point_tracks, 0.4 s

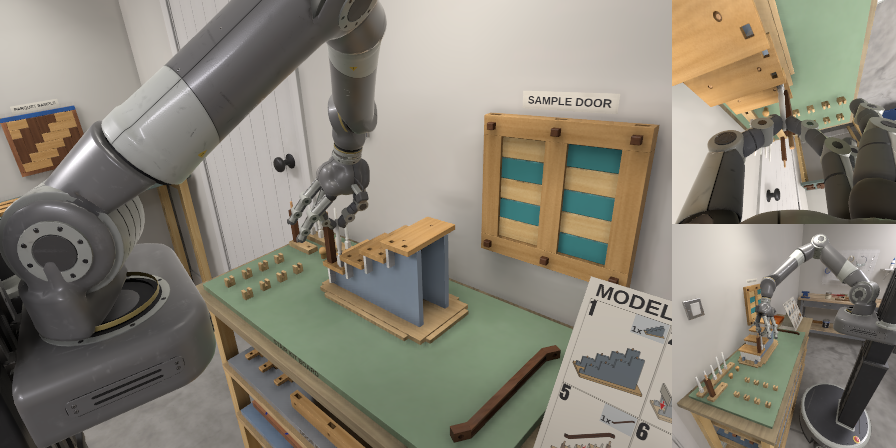R 3 -8 1049, -11 75 66, -94 14 -32, 1, tips 0 -13 175, 30 94 176, 0 11 177, -30 99 175. Base. Camera 647, -11 -91 -41
0: (342.4, 177.5, 0.970)
1: (340.5, 218.8, 1.052)
2: (332.0, 220.1, 1.046)
3: (0.000, -0.013, 0.175)
4: (0.030, 0.094, 0.176)
5: (0.000, 0.011, 0.177)
6: (-0.030, 0.099, 0.175)
base: (0.000, 0.000, 0.000)

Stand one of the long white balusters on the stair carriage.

0: (342.5, 180.0, 0.972)
1: (340.4, 221.1, 1.054)
2: (332.3, 222.4, 1.048)
3: (0.000, -0.003, 0.170)
5: (0.000, -0.006, 0.171)
